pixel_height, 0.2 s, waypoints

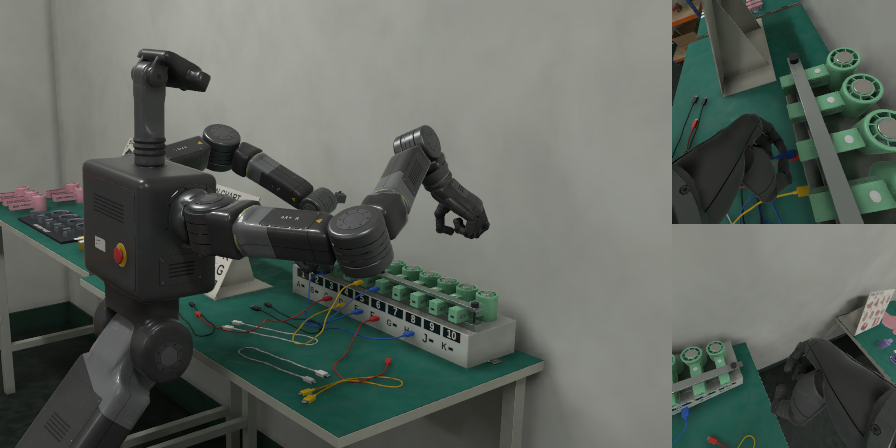R 254 454 1690, -5 96 29, 98 11 -18, 11, tips 17 29 106, 18 66 107, 6 43 74, -10 41 66, -22 39 60. L -20 677 2134, 43 90 3, 71 -31 -62, 0, tips 14 -35 106, 19 -56 109, 7 -45 63, -10 -43 56, -22 -41 51. Base. Camera 776, 0 25 97, 100 -1 0

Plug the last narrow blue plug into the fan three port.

R458237322500500500501t500500500i500500500m500500500r500500500l500500500 L326273101500497499499t506478485i505522483m500500501r500500500l500500500
